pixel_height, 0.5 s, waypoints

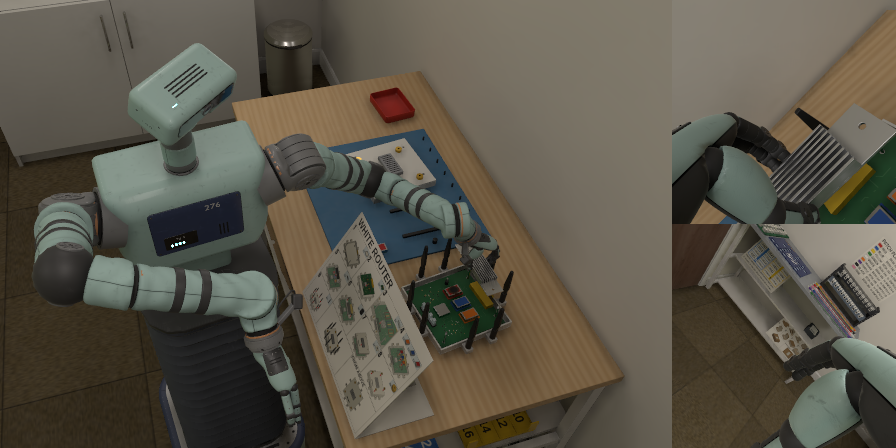R -64 1057 544, 0 100 0, 40 0 -92, 81, tips 13 -10 103, 18 89 104, 3 90 105. L 384 1253 1002, -1 100 -1, -94 -2 -33, 38, tips 13 -14 105, 17 -64 105, 4 -65 105. Base. Camera 1405, 2 74 67, 100 -2 0

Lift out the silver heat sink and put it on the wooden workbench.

R284394349500500500500 L508232202500521500486t502473493i500518496m500509497 B501500500
